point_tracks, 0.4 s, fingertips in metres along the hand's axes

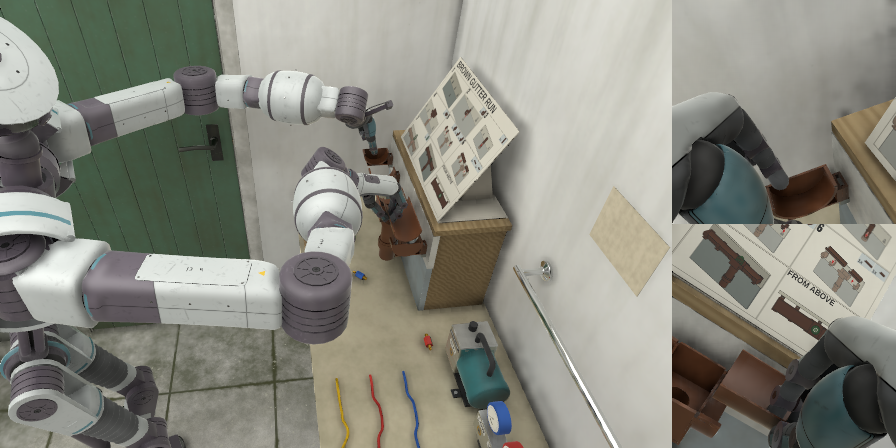R 140 -25 1301, 29 69 67, 95 -29 -10, 0, tips 22 49 152, 34 67 155, 10 67 154. L 116 -254 1544, 30 68 66, 12 66 -74, 19, tips 22 -31 153, 22 -85 155, 8 -54 93. Base. Camera 1161, 2 -75 -66
0: (376.9, 180.4, 1.221)
1: (383.5, 214.8, 1.302)
2: (390.6, 212.6, 1.300)
3 thumb: (0.022, 0.049, 0.152)
4 index: (0.034, 0.067, 0.155)
5 middle: (0.010, 0.067, 0.154)
10: (361.0, 112.2, 1.465)
11: (372.2, 146.9, 1.530)
12: (370.1, 140.3, 1.558)
13 thumb: (0.022, -0.031, 0.153)
14 index: (0.022, -0.085, 0.155)
15 middle: (0.008, -0.054, 0.093)
base: (0.000, 0.000, 0.000)

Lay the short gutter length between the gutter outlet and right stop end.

0: (377.8, 181.2, 1.223)
1: (384.5, 215.2, 1.305)
2: (391.7, 213.0, 1.302)
3 thumb: (0.024, 0.067, 0.146)
4 index: (0.032, 0.057, 0.151)
5 middle: (0.008, 0.058, 0.150)
10: (360.9, 111.9, 1.463)
11: (372.2, 146.6, 1.529)
12: (370.0, 140.0, 1.557)
14 index: (0.022, -0.086, 0.155)
